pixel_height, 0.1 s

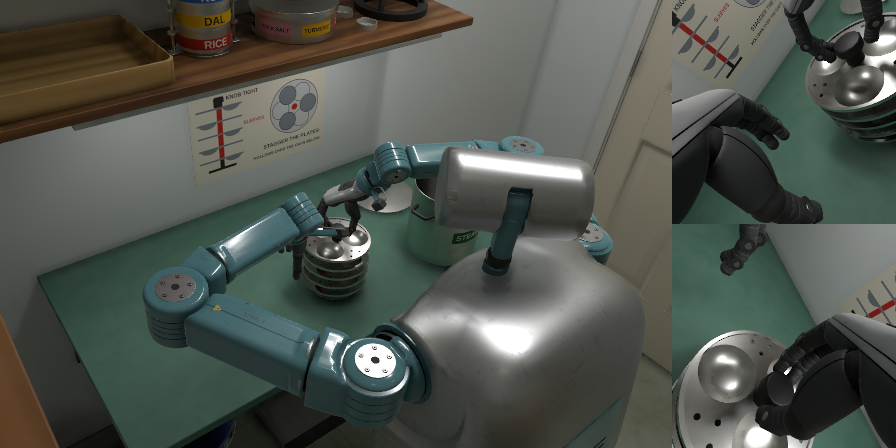R 57 864 1079, 2 100 0, -94 2 34, 36, tips 15 22 124, 21 73 125, 3 72 125. L -44 849 948, 0 100 0, 30 0 -95, 70, tips 15 -5 124, 21 -89 126, 4 -89 125. Base. Camera 1042, 4 62 78, 100 -6 0

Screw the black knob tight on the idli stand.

R337227180500453501501t500498500i500500500m500500500 L290259192500500500499t500500500i500499500m500501500 B500500500
